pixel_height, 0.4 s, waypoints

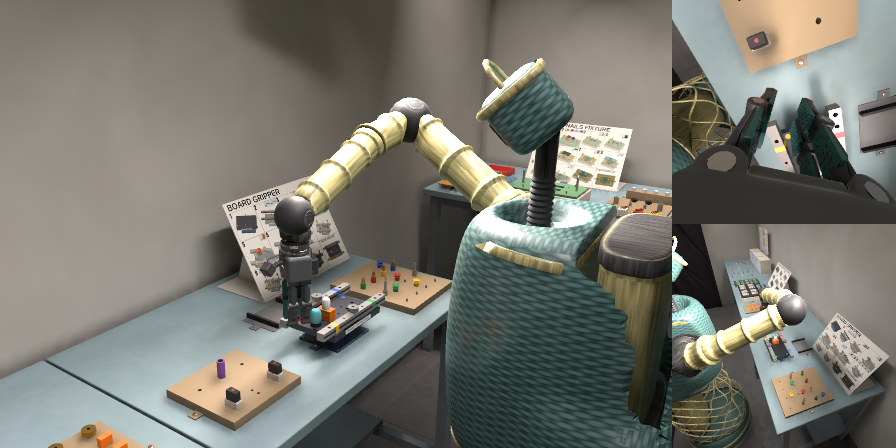R -87 664 1330, 1 100 0, -34 0 94, 30. Base. Camera 783, 0 32 95, 100 0 0

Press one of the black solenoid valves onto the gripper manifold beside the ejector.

R275343081499443501509 B500500500
